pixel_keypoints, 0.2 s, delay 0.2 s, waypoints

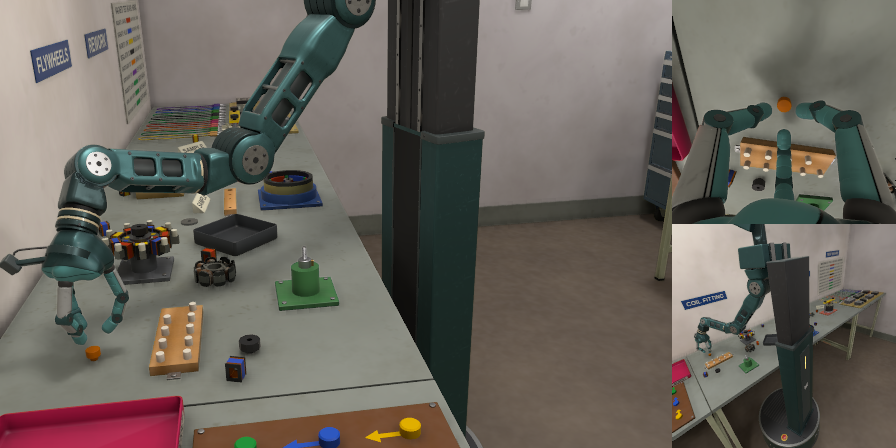R -381 159 997, 2 94 34, 17 -34 93, 34, tips 0 -25 152, 22 13 152, -22 13 153. Base. Camera 1321, -2 -94 -34

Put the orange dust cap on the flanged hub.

R245576512249692514265668509t500500500i501500500m500500499 B500500500
